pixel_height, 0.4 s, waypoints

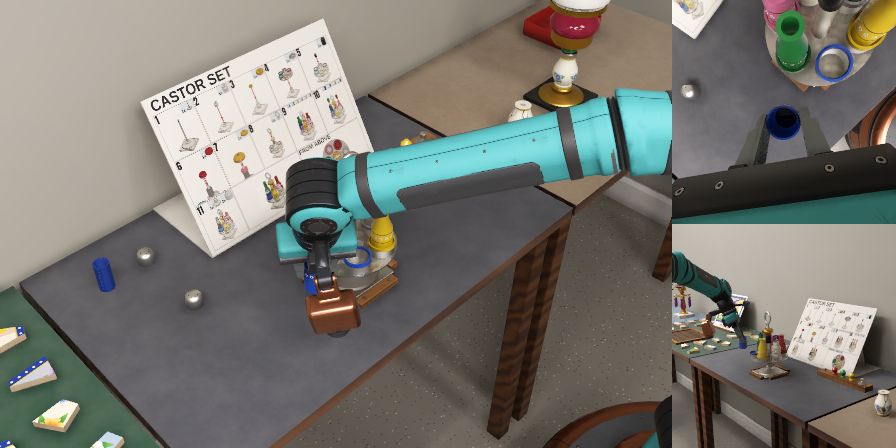R -49 872 891, -6 93 36, 99 1 14, 35. Camera 1009, -1 66 75, 100 2 0

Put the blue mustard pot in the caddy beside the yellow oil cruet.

R351231160501486500494
